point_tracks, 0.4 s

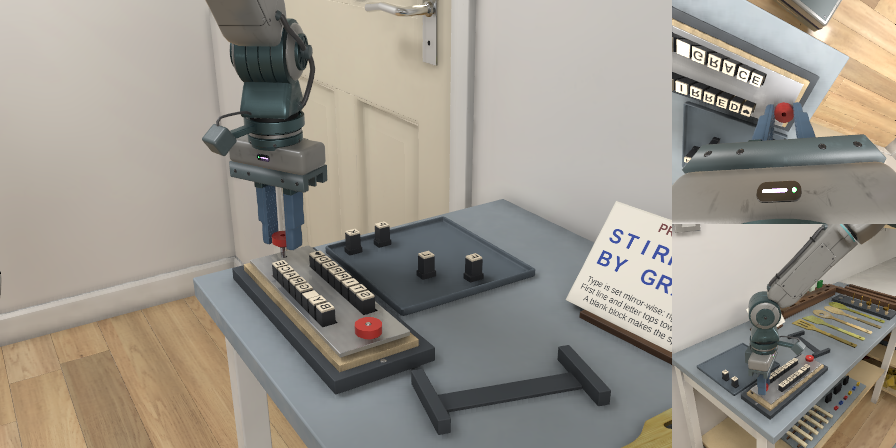R -66 14 942, 4 92 39, -82 -20 53, 26. Base. Camera 440, -5 -92 -39
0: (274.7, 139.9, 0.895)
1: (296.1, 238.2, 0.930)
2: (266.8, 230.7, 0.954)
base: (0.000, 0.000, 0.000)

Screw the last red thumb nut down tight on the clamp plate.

0: (274.8, 143.9, 0.896)
1: (287.7, 239.8, 0.938)
2: (274.9, 236.4, 0.949)
